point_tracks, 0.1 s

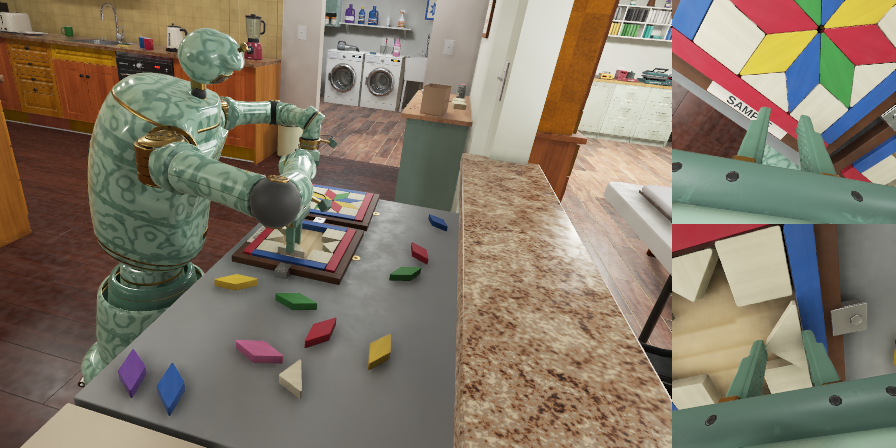R -112 51 1129, -9 90 42, -26 39 -88, 38. L -98 -142 1460, -9 90 42, 24 43 -87, 29. Base. Camera 592, 8 -90 -43
0: (294.9, 200.4, 1.078)
1: (296.3, 237.8, 1.155)
2: (288.7, 247.3, 1.103)
10: (308.4, 146.7, 1.410)
11: (307.6, 183.7, 1.439)
12: (304.9, 178.7, 1.482)
base: (0.000, 0.000, 0.000)

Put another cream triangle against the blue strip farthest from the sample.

0: (294.6, 202.1, 1.080)
1: (293.7, 242.4, 1.140)
2: (291.0, 245.7, 1.122)
10: (308.4, 146.7, 1.410)
11: (307.6, 183.7, 1.439)
12: (305.0, 178.7, 1.482)
